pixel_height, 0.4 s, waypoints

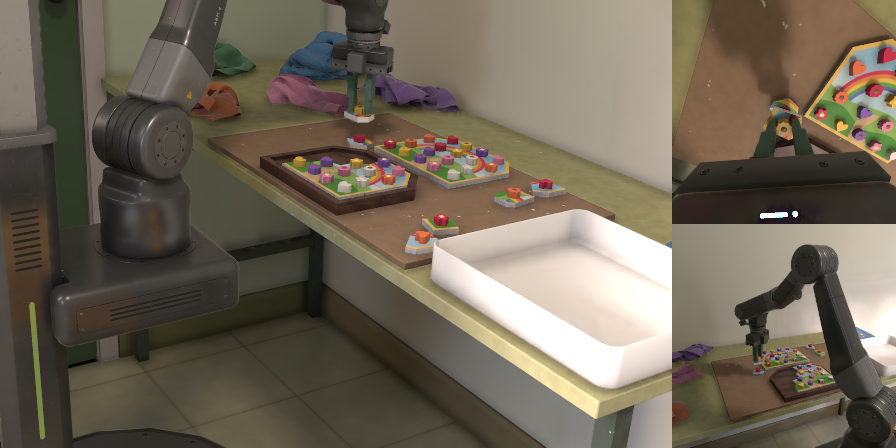R 71 536 1917, 0 100 0, 93 0 -37, 22. Base. Camera 632, 2 38 92, 100 -4 0

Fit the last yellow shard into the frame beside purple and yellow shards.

R364117096500598501490 B500500501
